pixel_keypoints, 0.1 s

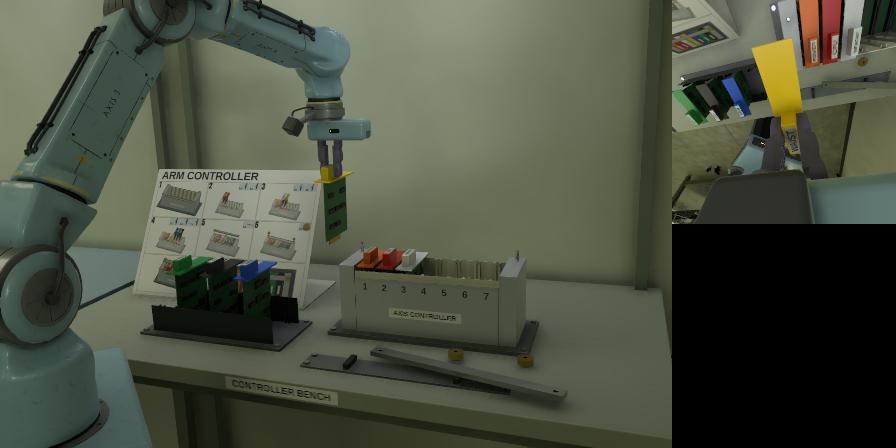R -14 -96 1205, 5 97 23, 92 4 -38, 13. Camera 482, -5 -97 -23

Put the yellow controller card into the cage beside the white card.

R517312492515415491525415495
